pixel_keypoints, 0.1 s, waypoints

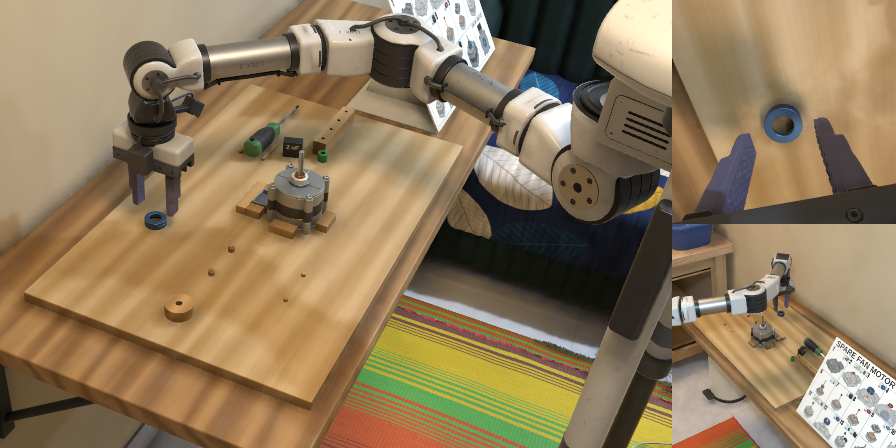R -276 -35 1391, -9 79 61, 92 30 -26, 48. Base. Camera 898, 9 -79 -60

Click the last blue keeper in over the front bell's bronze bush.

R317390513301477512339496512 B499500500
